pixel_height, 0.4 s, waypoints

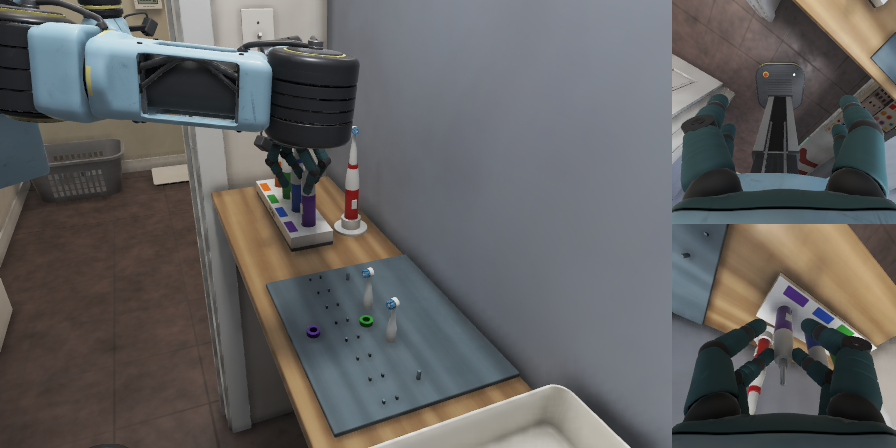R -58 360 827, 11 98 14, -83 1 55, 35, tips 19 -26 131, 19 26 131, -19 15 130, -19 -17 130. L -348 216 787, 0 100 0, 83 0 -56, 112, tips 19 66 131, 19 -66 131, -19 -66 131, -19 66 131. Base. Camera 494, 1 48 88, 100 -2 0

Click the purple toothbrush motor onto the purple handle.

R301181130500500500500i500500500m500482492r500519492 L119104278500500500500 B500500500
